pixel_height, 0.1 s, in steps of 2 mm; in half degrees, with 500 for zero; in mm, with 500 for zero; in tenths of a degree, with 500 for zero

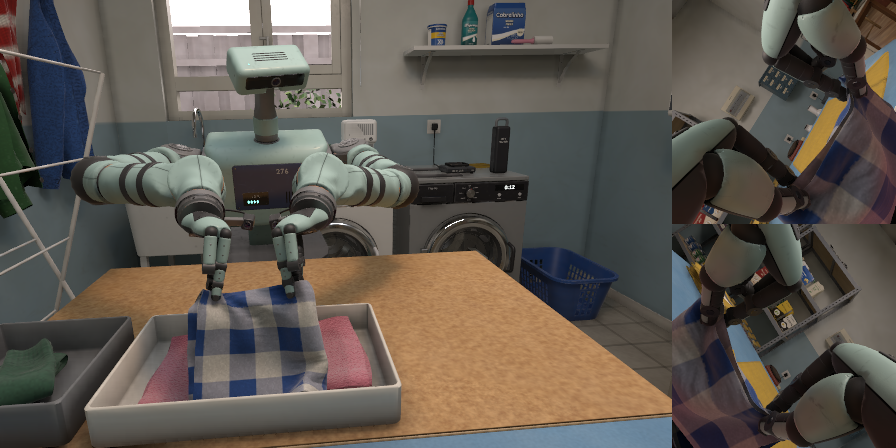R -149 199 454, 5 84 -54, 41 -51 -76, 0, tips 13 31 105, 15 43 106, 6 38 53. L -55 200 462, 5 84 -54, 27 51 82, 0, tips 14 -31 105, 15 -44 106, 6 -38 53. Base. Camera 1161, -1 25 97, 100 2 0

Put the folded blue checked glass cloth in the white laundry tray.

R217298472506500501500t502520492i503483492m500500500 L293294471506500501500t500481492i502517492m500500500 B500500500
